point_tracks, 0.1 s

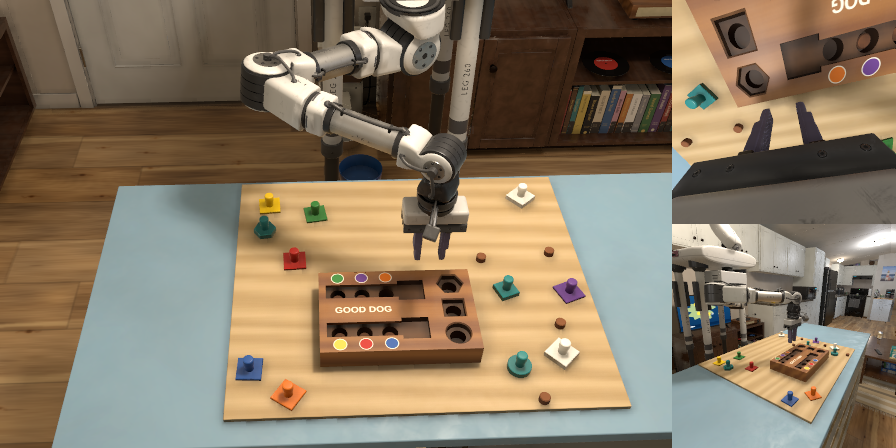R 173 52 1364, 0 71 70, -100 2 -2, 34. Base. Camera 1093, 0 -71 -71
0: (434.8, 203.6, 1.279)
1: (442.9, 250.6, 1.364)
2: (413.9, 251.2, 1.363)
base: (0.000, 0.000, 0.000)

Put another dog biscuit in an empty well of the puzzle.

0: (461.6, 197.3, 1.301)
1: (468.2, 243.8, 1.386)
2: (439.6, 244.5, 1.385)
